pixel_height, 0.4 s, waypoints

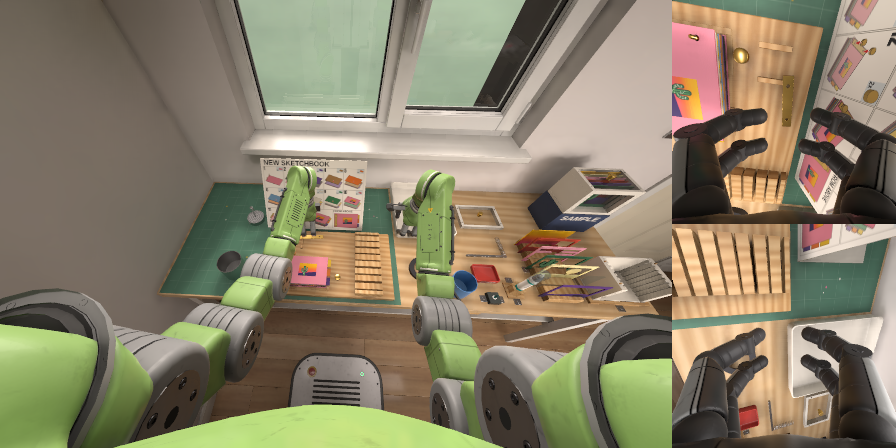R 238 647 457, -3 97 26, 5 -25 97, 39, tips 19 -28 147, 18 28 147, -18 28 147, -18 -28 147. L -105 731 499, 0 100 -1, -7 1 100, 43, tips 18 35 136, 18 -24 131, -18 -26 131, -18 24 131. Base. Head 2 55. Camera 834, 0 82 58, 100 0 0

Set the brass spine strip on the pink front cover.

R402223188t500500500i500500500m500499500r500501500 L309225104501500499486t500488495i500503499m500504499r500498499 B500500500
